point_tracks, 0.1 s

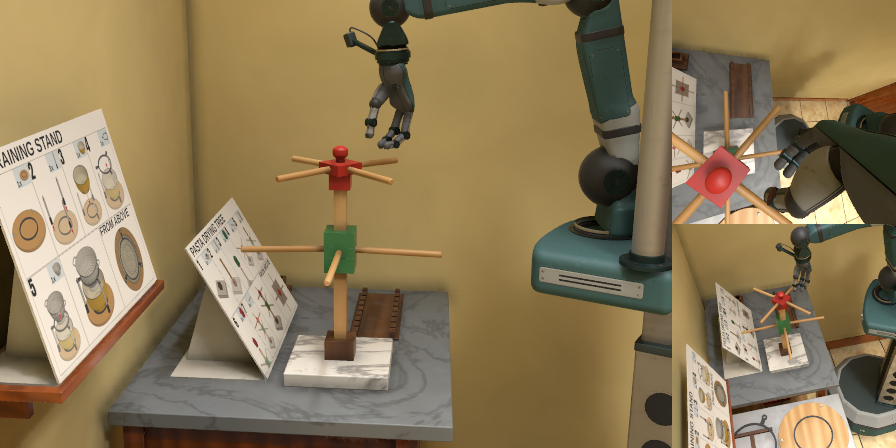R 78 -162 1719, -43 89 -14, 68 42 60, 24, tips 15 27 124, 21 66 125, 4 66 125. Base. Camera 754, 0 -97 -26
0: (403.8, 79.7, 1.735)
1: (369.1, 130.4, 1.706)
2: (384.6, 141.5, 1.732)
3: (0.015, 0.027, 0.124)
4: (0.021, 0.066, 0.125)
5: (0.004, 0.066, 0.125)
base: (0.000, 0.000, 0.000)

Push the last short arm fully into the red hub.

0: (417.6, 71.7, 1.736)
1: (383.2, 122.3, 1.707)
2: (398.7, 133.7, 1.733)
3: (0.015, 0.028, 0.124)
5: (0.004, 0.067, 0.125)
base: (0.000, 0.000, -0.001)
